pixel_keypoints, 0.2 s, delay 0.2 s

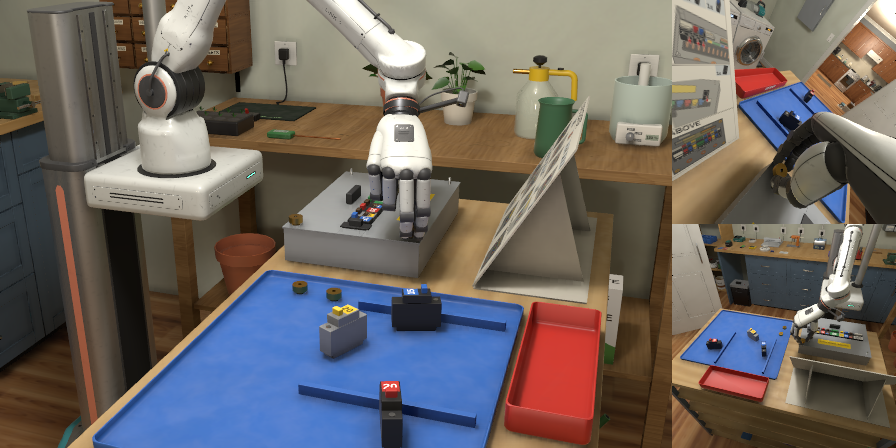R 135 3 1378, 0 93 37, -5 37 -93, 16, tips 21 47 176, 33 84 178, 9 84 177, -14 59 80, -31 59 73. Base. Camera 599, -2 -93 -36

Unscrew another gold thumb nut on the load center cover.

R575405500570495501579507499t500499500i500501500m500501500r500500500l500500501 B500500500
